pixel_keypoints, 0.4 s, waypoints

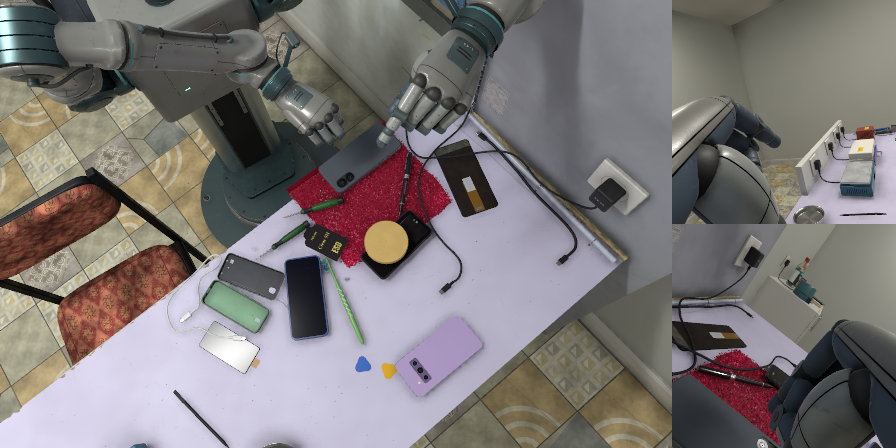R 8 -171 985, 47 47 74, 63 41 -66, 0, tips 21 45 80, 18 47 118, 6 37 88, -9 31 78, -20 32 71. L 69 -129 661, -56 59 58, 23 -56 79, 55, tips 15 3 122, 15 -97 120, 6 -37 87, -9 -31 78, -19 -32 71. Camera 971, -11 -33 -94

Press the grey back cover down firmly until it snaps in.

R457287477488350479494354479t499501500i499502500m500500499r500499500l500501500 L618238501557332498549366503t500500500i500500500m500500499r500500499l501500500
